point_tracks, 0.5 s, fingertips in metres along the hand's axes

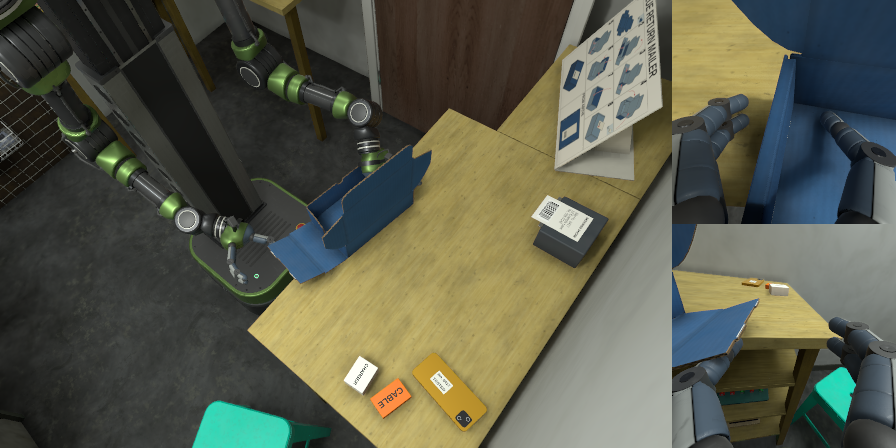R -189 107 1195, 63 67 -40, -77 48 -41, 92, tips 0 -54 146, 12 55 147, -12 54 147. L 184 -83 1267, 69 68 25, -65 74 -20, 77, tips 0 48 146, 12 -45 147, -12 -46 147. Base. Camera 1913, -14 -50 -86
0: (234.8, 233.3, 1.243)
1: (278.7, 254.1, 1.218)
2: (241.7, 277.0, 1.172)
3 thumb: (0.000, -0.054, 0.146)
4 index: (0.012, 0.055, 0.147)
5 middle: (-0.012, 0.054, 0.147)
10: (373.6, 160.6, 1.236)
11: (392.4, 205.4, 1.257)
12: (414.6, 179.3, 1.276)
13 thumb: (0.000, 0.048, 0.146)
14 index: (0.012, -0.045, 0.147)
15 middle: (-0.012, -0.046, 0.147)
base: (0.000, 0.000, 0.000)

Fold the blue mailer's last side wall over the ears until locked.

0: (241.7, 234.5, 1.128)
1: (291.7, 251.6, 1.134)
2: (271.8, 276.3, 1.100)
3 thumb: (0.000, -0.035, 0.145)
4 index: (0.012, 0.038, 0.147)
5 middle: (-0.012, 0.037, 0.147)
10: (373.4, 162.7, 1.241)
11: (392.2, 207.0, 1.265)
12: (414.2, 180.8, 1.282)
13 thumb: (0.000, 0.049, 0.146)
15 middle: (-0.012, -0.045, 0.147)
